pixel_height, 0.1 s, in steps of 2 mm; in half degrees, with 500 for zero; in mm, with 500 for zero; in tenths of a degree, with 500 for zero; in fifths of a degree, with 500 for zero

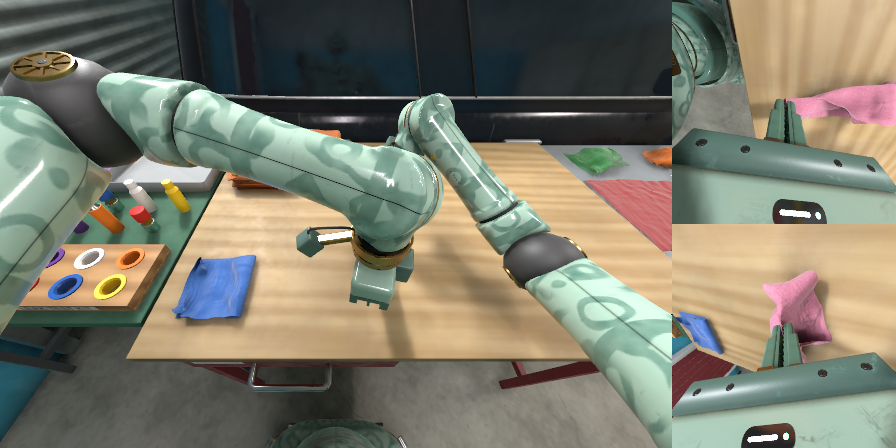R 81 370 367, -37 92 -14, 89 39 22, 3. L 52 345 159, 0 100 1, 23 -1 97, 3. Base. Head 0 49. Camera 1250, 0 75 66, 100 0 0

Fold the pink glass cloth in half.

R371206446498509494498 L365287456500516500502 B500500500 E500499
